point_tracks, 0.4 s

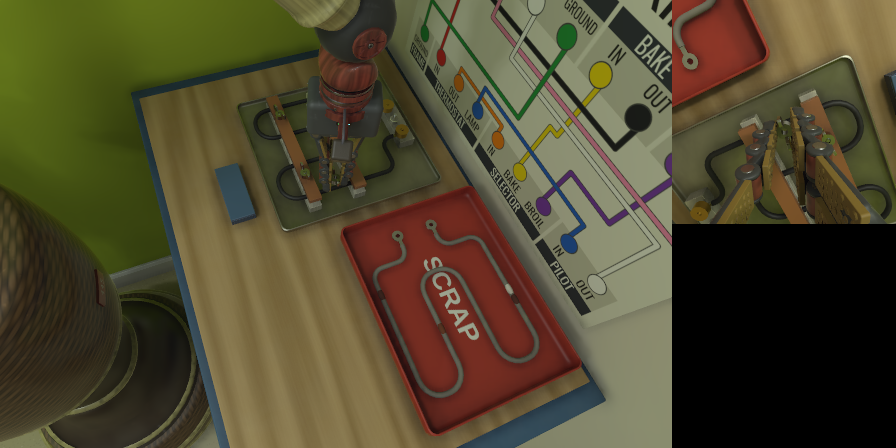R 0 -79 658, -7 45 89, -100 -4 -5, 13. Camera 651, 7 -44 -89
0: (340.9, 122.4, 0.551)
1: (345.3, 173.3, 0.659)
2: (324.5, 172.3, 0.657)

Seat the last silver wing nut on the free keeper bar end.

0: (352.5, 90.1, 0.581)
1: (352.1, 139.3, 0.693)
2: (337.7, 146.3, 0.684)
